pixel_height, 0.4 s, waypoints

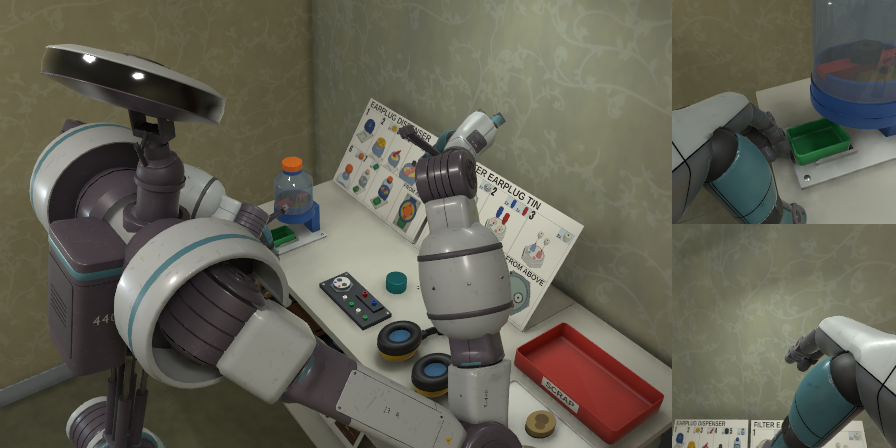R 228 632 1180, -13 55 83, 80 -43 41, 119, tips 21 -14 152, 30 130 154, 6 130 155. L -199 1160 1521, 31 92 22, 57 0 -82, 66, tips 21 -15 153, 33 -101 155, 9 -101 155. Camera 1193, 0 58 82, 100 0 0

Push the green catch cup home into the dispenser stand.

R453138561500500500500t500500500i500500500m500500500 L268247033500501499501t500500500i500500500m499499500
